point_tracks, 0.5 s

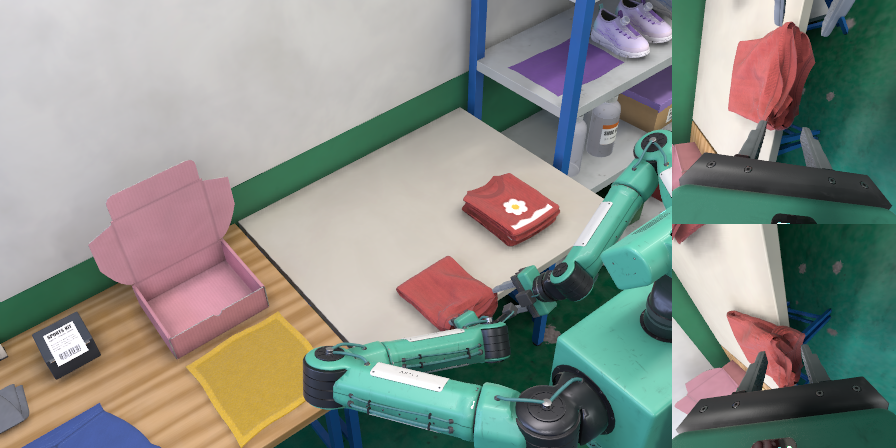R 411 185 1816, -54 28 79, 50 86 4, 50. L 295 257 1760, -15 5 99, 51 86 3, 50. Base. Camera 2243, -9 -72 -69
0: (540.6, 288.1, 1.721)
1: (496.3, 286.3, 1.815)
2: (510.5, 310.8, 1.817)
10: (476.7, 336.3, 1.641)
11: (467.0, 344.1, 1.761)
12: (452.0, 318.7, 1.759)
base: (0.000, 0.000, 0.000)

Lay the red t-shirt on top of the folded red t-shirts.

0: (551.2, 283.5, 1.728)
1: (505.2, 285.0, 1.817)
2: (519.8, 309.6, 1.817)
10: (467.7, 344.2, 1.626)
11: (463.8, 351.2, 1.745)
12: (448.3, 325.5, 1.746)
